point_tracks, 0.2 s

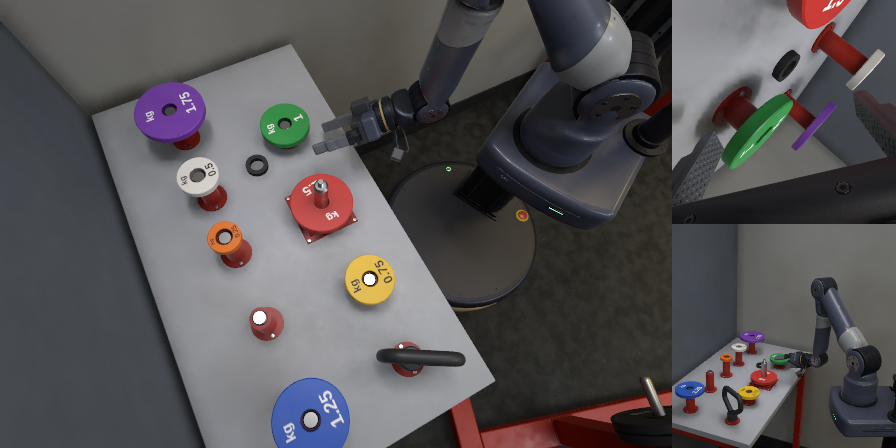R -25 -184 798, -92 25 31, -12 57 -81, 110. Base. Camera 1558, 3 -36 -93
0: (376.9, 117.0, 0.761)
1: (327.2, 125.0, 0.851)
2: (318.1, 148.3, 0.745)
base: (0.000, 0.000, 0.000)

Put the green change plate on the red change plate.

0: (369.9, 112.2, 0.754)
1: (322.9, 116.1, 0.848)
2: (311.4, 147.1, 0.756)
